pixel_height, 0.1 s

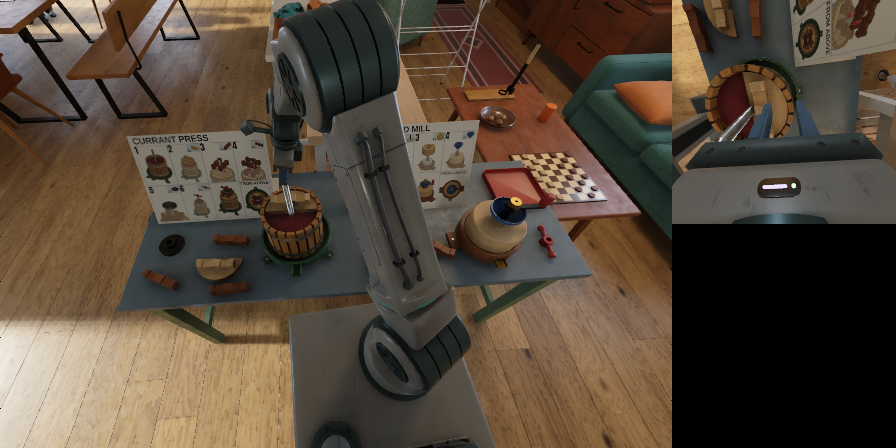R -147 566 531, -18 98 0, -4 0 100, 34. Base. Head -8 57. Camera 819, 0 84 55, 100 0 0

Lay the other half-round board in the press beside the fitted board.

R264178251500502495518 B500500500
